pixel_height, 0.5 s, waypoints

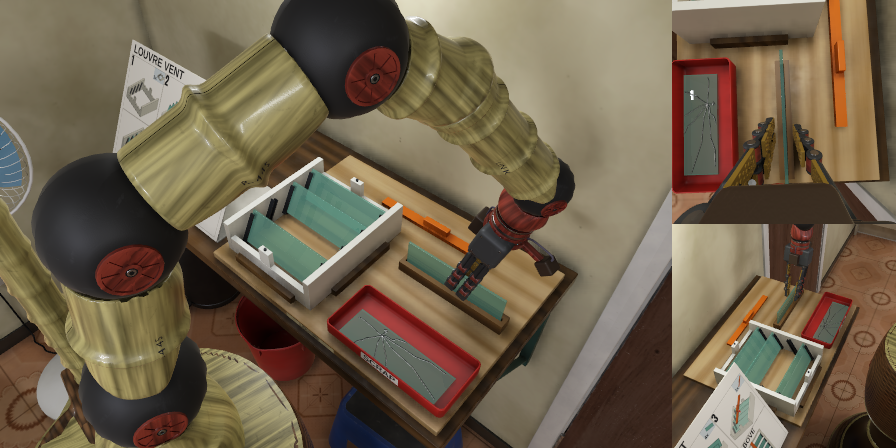R 206 762 597, -20 96 18, 69 0 73, 29. Camera 851, -2 72 70, 100 3 0

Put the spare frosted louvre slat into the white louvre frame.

R465278088499500501471
